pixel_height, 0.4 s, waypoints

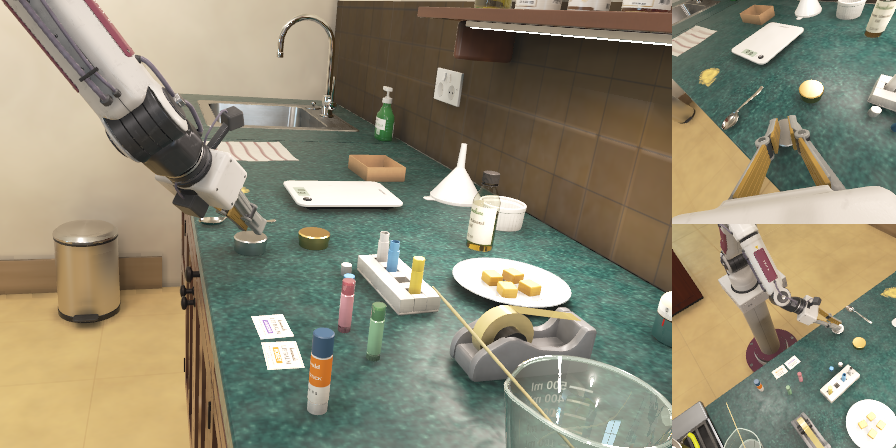R -108 309 878, 36 63 69, 89 0 -46, 17. Camera 359, 3 32 95, 100 -9 0

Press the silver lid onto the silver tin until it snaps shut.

R248226042
